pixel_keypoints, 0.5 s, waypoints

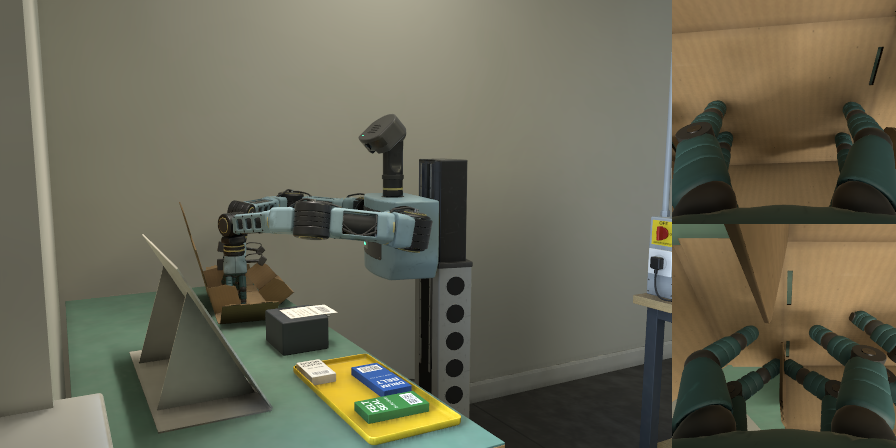R -329 181 1869, -18 98 7, 30 12 -95, 49, tips 19 -32 131, 19 33 131, -19 5 124, -19 -8 126. L -287 219 1735, 1 99 13, 21 13 -97, 112, tips 19 66 131, 19 -65 131, -19 -66 131, -19 66 131. Base. Camera 456, -1 -99 -13

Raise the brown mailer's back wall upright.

R401537502393590505397598500t500500500i500500500m500486492r500515491 L398545499402614502397599496t501501500i500505502m500504501r500493502 B500500500
